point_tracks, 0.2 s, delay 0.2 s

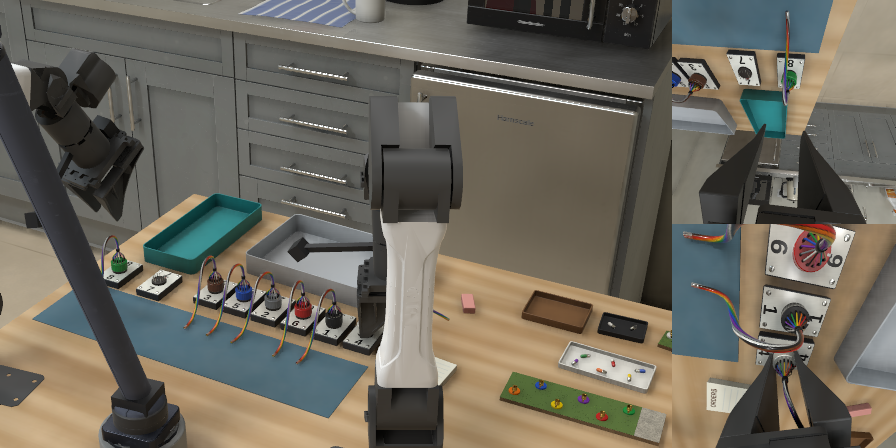R 40 142 1327, 5 87 48, 7 -48 87, 24. L -345 -21 1412, 29 52 80, -81 -31 49, 42. Camera 778, 1 -88 -47
0: (360.4, 250.8, 1.269)
1: (362.9, 333.5, 1.307)
2: (364.3, 315.2, 1.346)
10: (61.9, 163.3, 1.315)
11: (90.0, 202.7, 1.427)
12: (118.8, 215.1, 1.396)

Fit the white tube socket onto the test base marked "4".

0: (360.3, 251.3, 1.269)
1: (362.4, 338.9, 1.297)
2: (364.5, 311.5, 1.356)
10: (62.1, 163.2, 1.315)
11: (90.0, 202.7, 1.427)
12: (118.8, 215.0, 1.396)
